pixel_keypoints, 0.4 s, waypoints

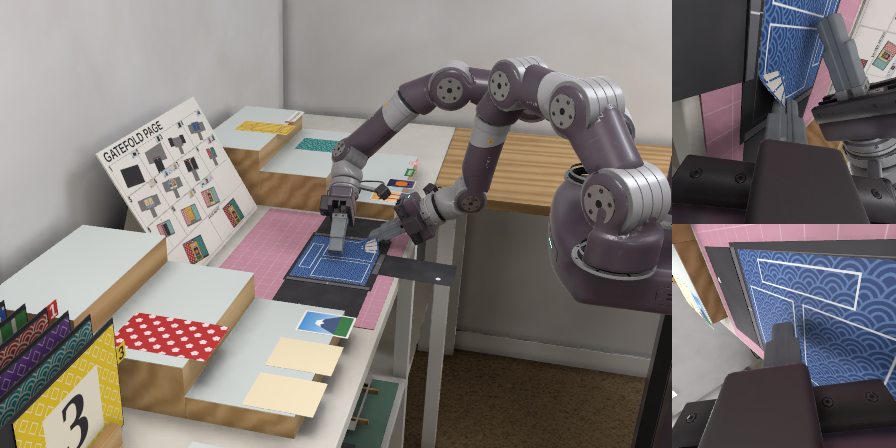R 0 49 1557, -14 89 -43, 10 44 89, 0. L 87 25 1609, -83 39 39, -50 -83 -24, 0. Base. Camera 713, 2 -91 -41

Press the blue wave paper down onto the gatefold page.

R507467503498539503499545503 L588483500 B500500500
